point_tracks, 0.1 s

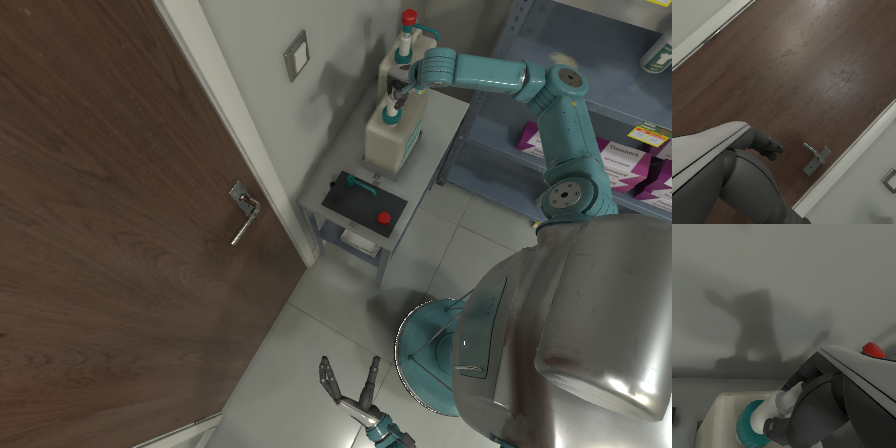R 159 -340 972, -5 41 91, -35 -86 37, 14, tips 14 27 124, 15 67 125, 6 45 62. L 34 316 810, -1 -96 28, 100 0 7, 96, tips 15 12 123, 21 -106 124, 4 -106 125. Base. Camera 1131, -6 -35 -93
0: (402.6, 63.3, 0.863)
1: (395.4, 103.7, 0.966)
2: (390.4, 94.6, 0.979)
3: (0.014, 0.027, 0.124)
4: (0.015, 0.067, 0.125)
5: (0.006, 0.045, 0.062)
10: (351.2, 419.6, 0.776)
11: (374.9, 360.5, 0.814)
12: (324.4, 361.6, 0.806)
13: (0.015, 0.012, 0.123)
14: (0.021, -0.106, 0.124)
15: (0.004, -0.106, 0.125)
base: (0.000, 0.000, 0.000)

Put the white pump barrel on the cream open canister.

0: (402.9, 66.1, 0.861)
1: (392.2, 102.5, 0.969)
2: (392.6, 96.7, 0.977)
3: (0.017, 0.049, 0.117)
4: (0.018, 0.045, 0.118)
5: (0.006, 0.045, 0.063)
10: (351.1, 419.5, 0.776)
11: (374.8, 360.4, 0.814)
12: (324.3, 361.5, 0.806)
